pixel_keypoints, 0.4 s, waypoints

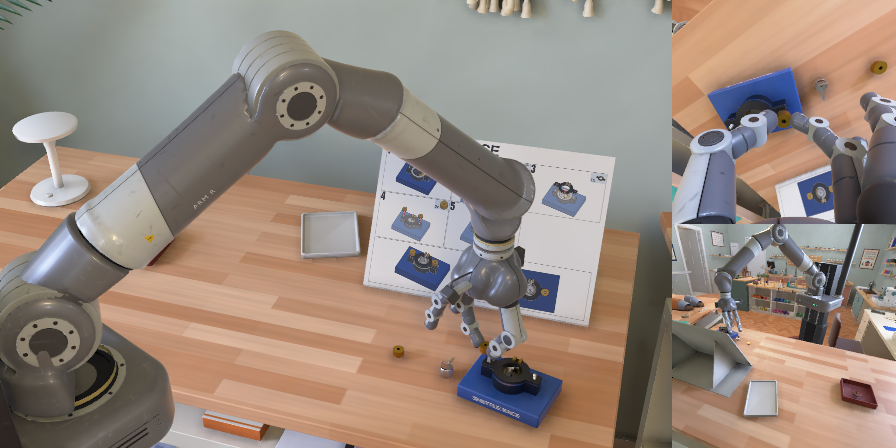R 238 186 1404, 3 84 54, -60 -41 68, 13, tips 0 -19 175, 30 95 176, 0 17 177, -30 99 175. Base. Camera 1013, -3 -84 -54

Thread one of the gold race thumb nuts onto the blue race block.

R693602478692695486680692473t500511496i500500500m500483493r500500500 B500500500
